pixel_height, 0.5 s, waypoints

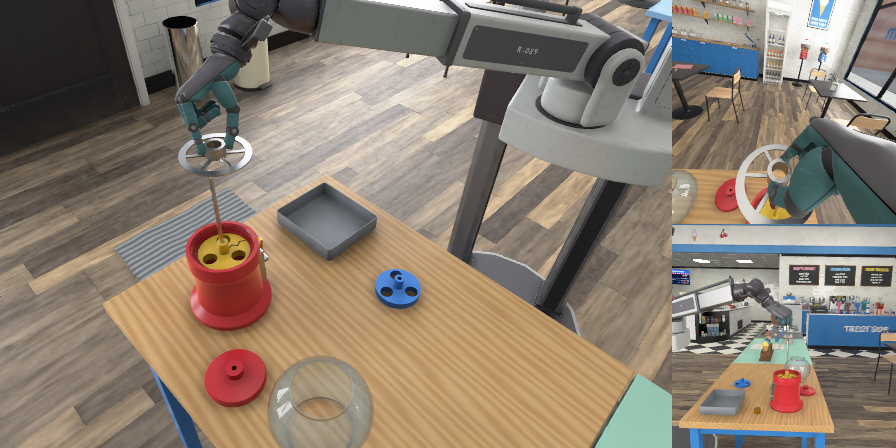R -178 438 645, 19 88 -43, -91 0 -41, 10, tips 15 26 122, 15 68 123, 7 33 70, -8 29 64, -17 31 56. Base. Camera 835, 2 68 73, 100 -3 0

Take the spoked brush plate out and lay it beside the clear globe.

R266193339500492500490t501511497i502487497m500500500r500500499l501500501 B500500500
